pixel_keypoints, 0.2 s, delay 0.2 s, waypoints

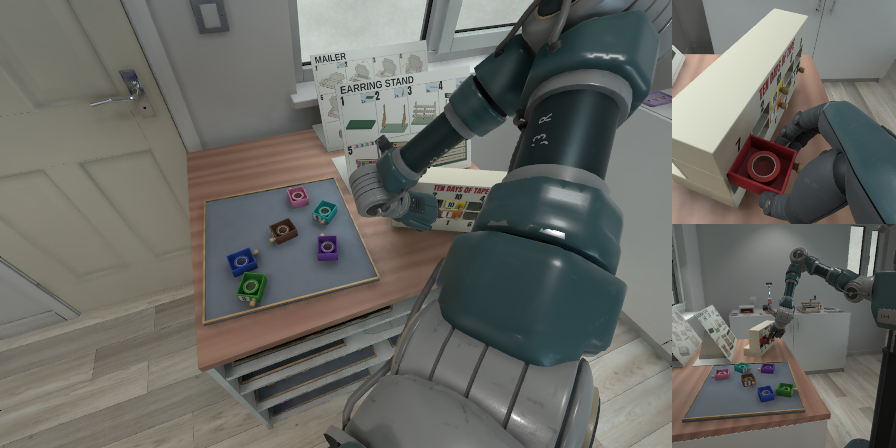R 175 -26 693, 4 20 98, 100 5 -5, 43, tips 16 17 125, 24 75 125, 7 75 125, -10 43 56, -22 42 51. Base. Head -50 48. Camera 1421, 0 -67 -74

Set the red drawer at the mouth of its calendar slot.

R585457504562480503583481504t503523496i499488498m499488497r501500500l501500500 B500500500 E502500
